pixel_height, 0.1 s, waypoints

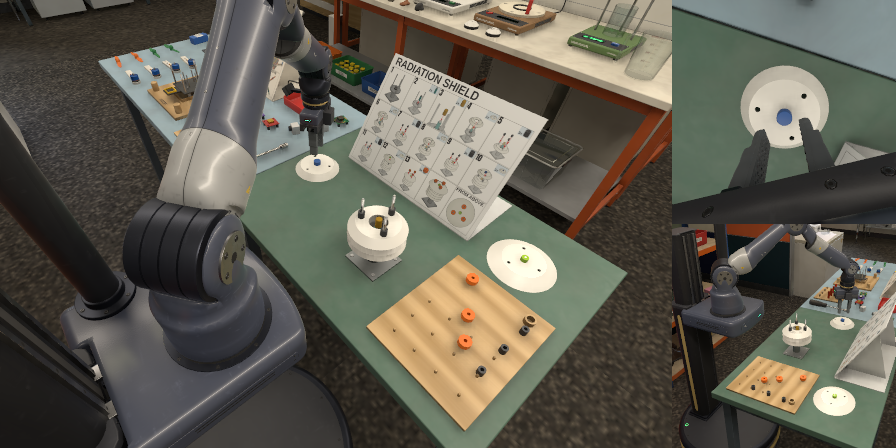R -43 571 836, 0 100 -2, 29 2 96, 34. Base. Camera 644, 1 72 69, 100 -2 0

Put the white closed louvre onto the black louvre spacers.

R316147065501500500500 B500500500
